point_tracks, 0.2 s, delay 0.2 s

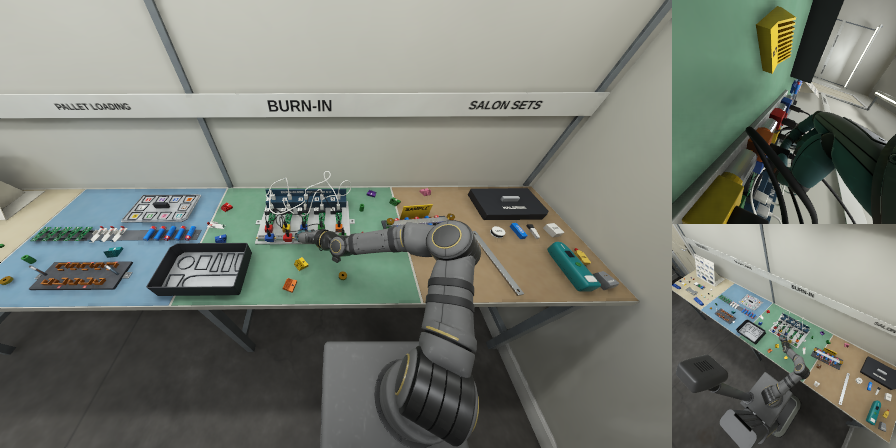R -115 29 850, -17 -31 94, -99 6 -16, 0, tips 12 30 90, 15 48 92, 6 38 53. Base. Head 0 48. Camera 698, 0 -67 -74
0: (306.3, 242.8, 0.738)
1: (307.3, 230.4, 0.852)
2: (302.0, 230.7, 0.848)
3: (0.012, 0.030, 0.090)
4: (0.015, 0.048, 0.092)
5: (0.006, 0.038, 0.053)
base: (0.000, 0.000, 0.000)
head: (0.000, 0.839)

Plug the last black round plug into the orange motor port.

0: (306.7, 244.7, 0.745)
1: (307.7, 232.2, 0.859)
2: (302.3, 232.6, 0.856)
3: (0.020, 0.057, 0.068)
4: (0.022, 0.021, 0.068)
5: (0.006, 0.037, 0.053)
